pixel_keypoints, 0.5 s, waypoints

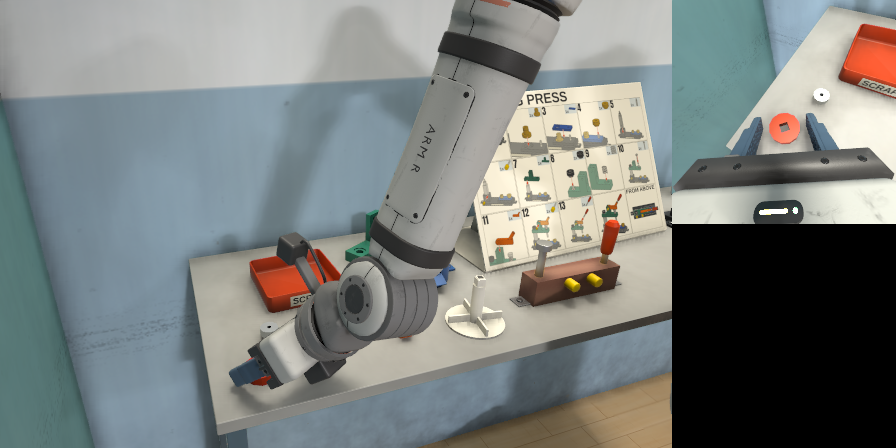R -87 160 593, -59 43 68, 60 -32 73, 59. Camera 408, 0 -91 -40

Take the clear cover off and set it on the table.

R518563528442630547480597522
